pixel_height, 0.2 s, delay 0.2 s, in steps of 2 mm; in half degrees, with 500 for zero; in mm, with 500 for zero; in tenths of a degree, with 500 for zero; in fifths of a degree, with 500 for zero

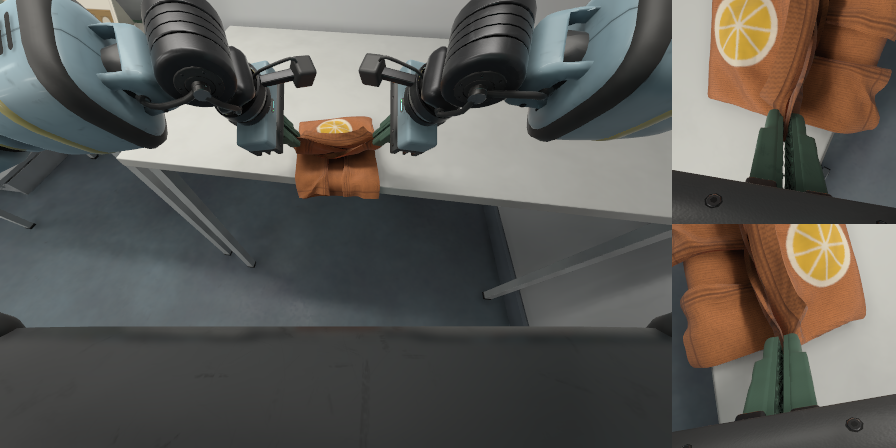R 81 281 344, -29 84 46, 1 -48 88, 2. L -80 284 345, 28 85 45, -1 47 -88, 4. Base. Head 0 60. Camera 1167, 0 87 50, 100 0 0

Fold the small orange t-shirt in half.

R378150434521498501500 L293150432522501498499 B500500500
